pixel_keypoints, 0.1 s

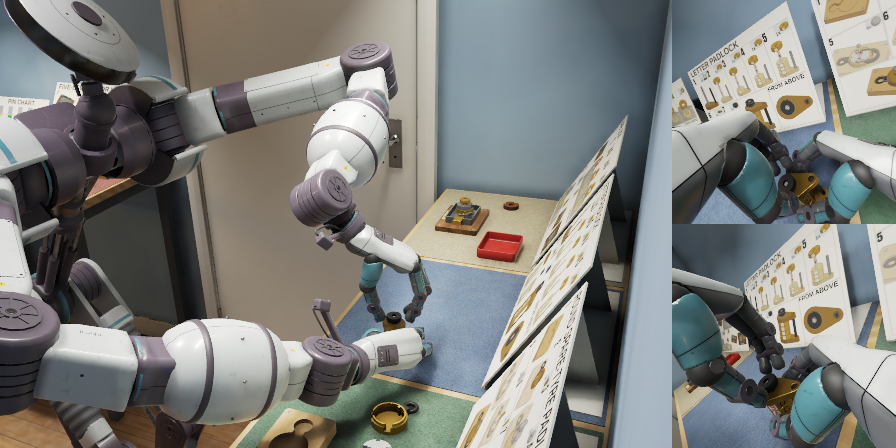R 109 212 1228, 8 6 99, 100 -4 -8, 29, tips 22 32 153, 30 81 154, 6 81 155. L 107 158 1205, 8 92 39, -100 8 1, 33, tips 22 -31 154, 33 -84 154, 9 -84 155. Camera 726, -5 -91 -40

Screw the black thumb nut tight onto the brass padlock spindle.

R558681499548669499566669500t505530490i499480493m501493497 L553542497546635494568623508t500494500i500503501m500505500
